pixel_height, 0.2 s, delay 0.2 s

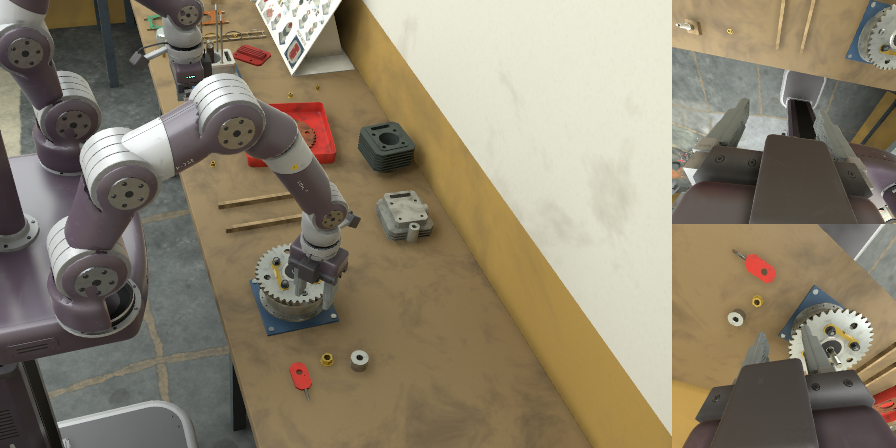R 51 1061 918, -1 100 0, -88 -1 48, 48. L -214 888 1224, 1 100 1, 32 1 -95, 94. Base. Camera 1199, 6 69 72, 100 -9 0

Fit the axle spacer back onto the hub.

R349330121499500499500 L188109311500500500500 B500500500
